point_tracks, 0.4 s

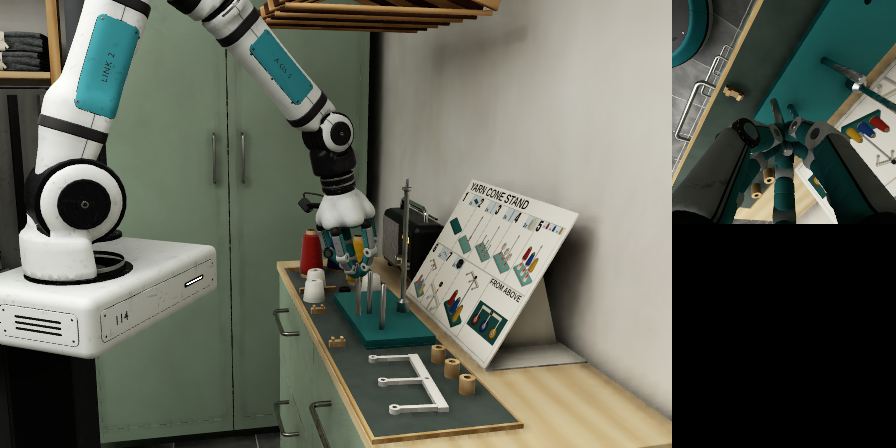R 37 81 1192, 20 94 29, 97 -15 -18, 4, tips 0 -8 146, 9 -3 147, 7 8 146, -6 9 146, -9 -2 146. Base. Camera 463, 1 -98 -20
0: (342.2, 205.0, 1.157)
1: (349.0, 268.4, 1.194)
2: (361.8, 266.6, 1.190)
3: (0.000, -0.008, 0.146)
4: (0.009, -0.003, 0.147)
5: (0.007, 0.008, 0.146)
6: (-0.006, 0.009, 0.146)
7: (-0.009, -0.002, 0.146)
base: (0.000, 0.000, 0.000)

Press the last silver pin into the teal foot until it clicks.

0: (342.4, 197.9, 1.247)
1: (340.8, 257.8, 1.286)
2: (364.7, 253.6, 1.285)
3: (0.000, 0.016, 0.128)
4: (-0.026, 0.011, 0.114)
5: (-0.016, -0.018, 0.116)
6: (0.013, -0.021, 0.116)
7: (0.026, 0.006, 0.115)
